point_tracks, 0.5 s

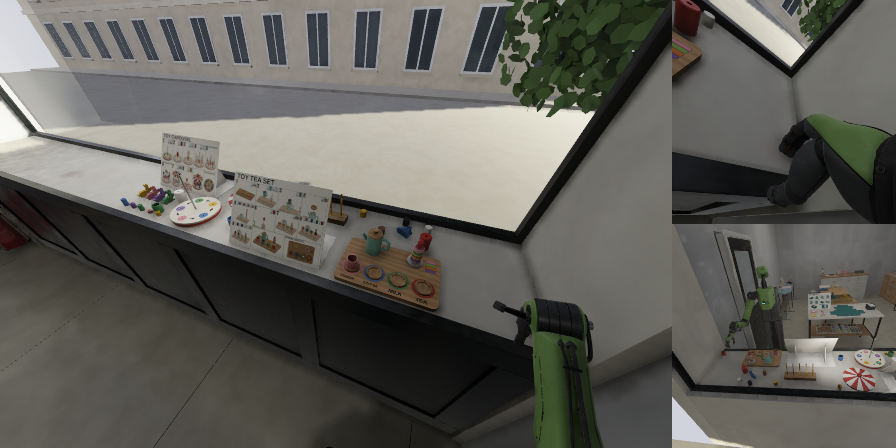R 493 287 596, 10 83 55, 69 -46 56, 52, tips 15 14 125, 24 80 125, 7 80 125, -10 40 66. Base. Camera 672, 0 -77 -63
0: (538.3, 302.3, 0.529)
1: (516.9, 340.8, 0.576)
2: (523.3, 321.3, 0.616)
3: (0.015, 0.014, 0.125)
4: (0.024, 0.080, 0.125)
5: (0.007, 0.080, 0.125)
6: (-0.010, 0.040, 0.066)
base: (0.000, 0.000, 0.000)

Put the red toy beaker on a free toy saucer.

0: (559.4, 287.7, 0.549)
1: (535.7, 325.8, 0.596)
2: (543.2, 309.2, 0.633)
